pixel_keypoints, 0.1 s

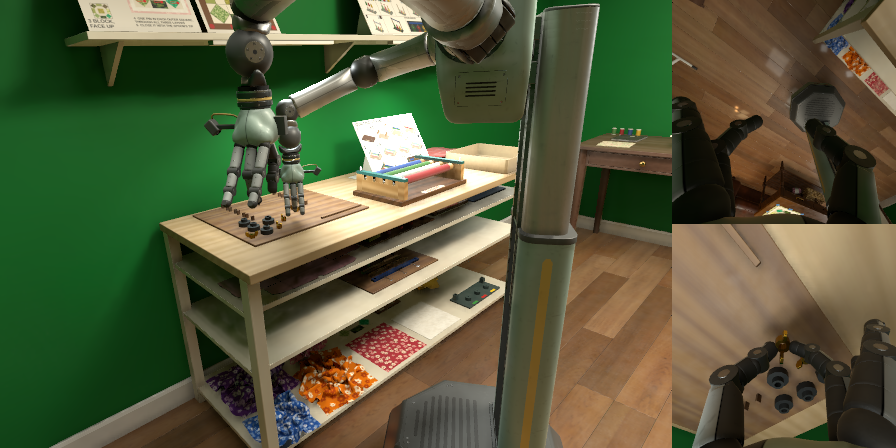R -140 -60 1465, 5 95 29, 11 29 -95, 11, tips 0 -16 144, 23 91 139, 0 13 146, -23 88 140. L -130 -62 790, 5 94 34, 26 -34 90, 50, tips 0 35 145, 23 -98 133, 0 -33 147, -23 -99 133. Base. Camera 503, -5 -94 -34

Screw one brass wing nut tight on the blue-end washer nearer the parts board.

R464405521467455516468457525t500505498i500498501m500492497r500496502 L421349501436441501420456501t500500500i500496497m500500500r500496497 B500500500
